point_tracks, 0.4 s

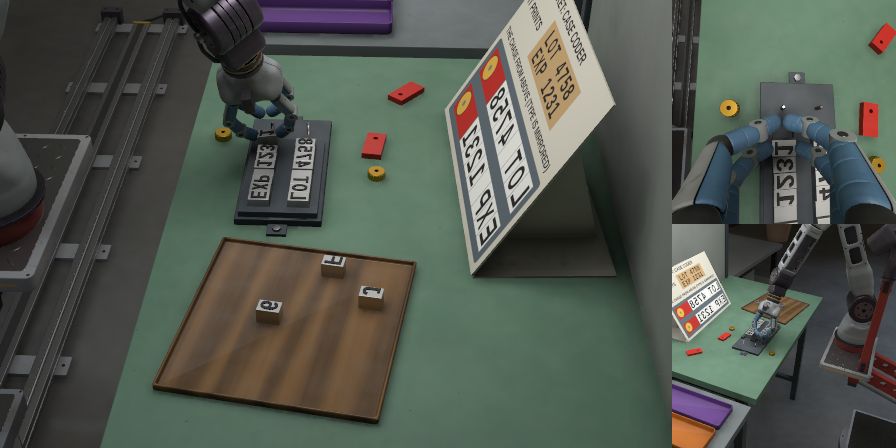R -105 -155 1645, 16 47 87, 99 -10 -13, 1, tips 18 -10 144, 18 7 142, -18 20 146, -18 -21 146. Camera 927, -1 -80 -60
0: (247.3, 73.8, 1.540)
1: (258.8, 121.0, 1.646)
2: (272.5, 119.4, 1.643)
3: (0.018, -0.010, 0.144)
4: (0.018, 0.007, 0.142)
5: (-0.018, 0.020, 0.146)
6: (-0.018, -0.021, 0.146)

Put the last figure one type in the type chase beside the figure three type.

0: (247.3, 76.4, 1.543)
1: (259.3, 123.3, 1.649)
2: (272.5, 121.9, 1.646)
3: (0.018, -0.011, 0.143)
4: (0.018, 0.006, 0.142)
5: (-0.018, 0.008, 0.142)
6: (-0.018, -0.008, 0.142)
